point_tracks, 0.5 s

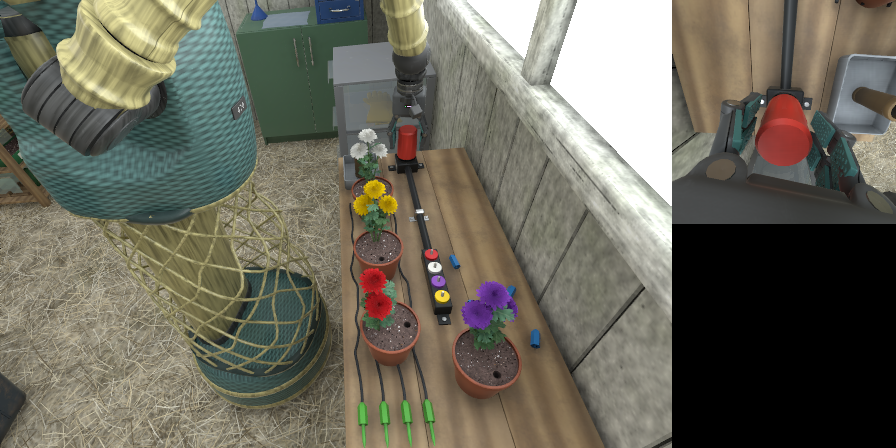R 198 -232 1012, 10 70 71, -97 -9 22, 66. Camera 657, -9 -71 -70
0: (408.3, 98.8, 0.927)
1: (422.3, 140.0, 1.002)
2: (390.9, 138.8, 1.022)

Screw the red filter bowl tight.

0: (408.8, 99.4, 0.929)
1: (420.4, 136.5, 1.020)
2: (392.2, 143.9, 1.006)
